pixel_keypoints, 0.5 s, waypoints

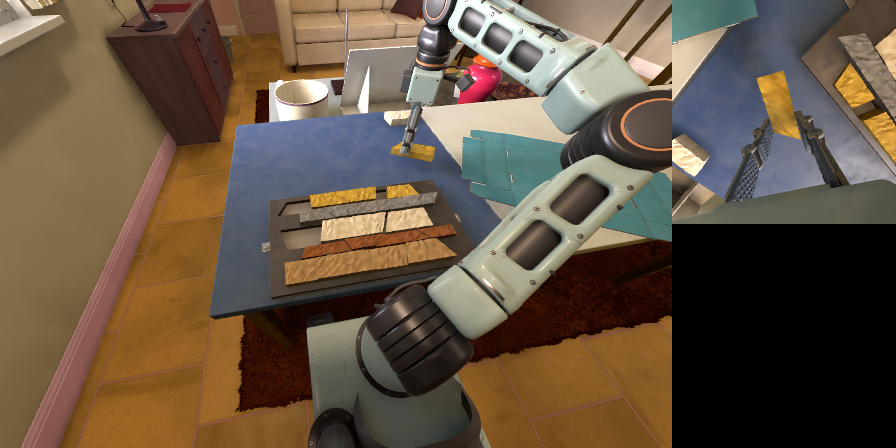R 197 -227 618, 0 59 81, -31 77 -56, 39. Base. Camera 1252, 0 -59 -81

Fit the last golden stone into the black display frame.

R510337376508399394508417397 B500500500
